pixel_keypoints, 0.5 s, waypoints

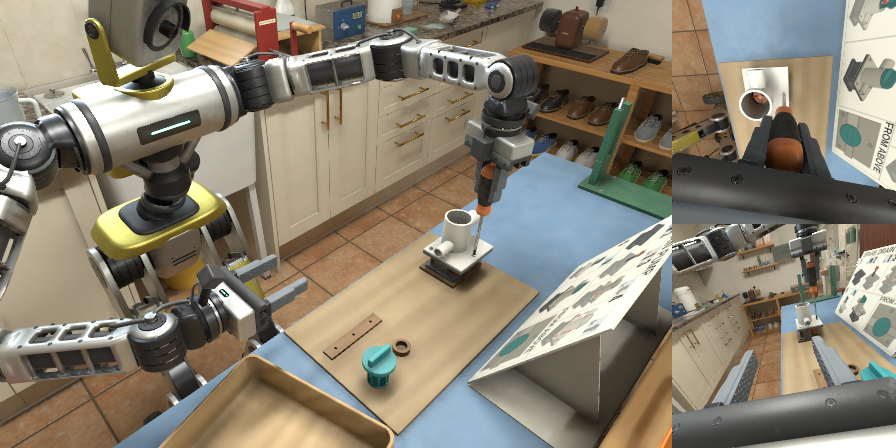R -81 79 742, 73 -36 58, 69 42 -59, 65. L 276 -61 862, 1 80 60, 45 53 -72, 29. Base. Camera 1494, -1 -80 -60

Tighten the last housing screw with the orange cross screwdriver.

R382627500 L663360501648458506653442497 B500500500
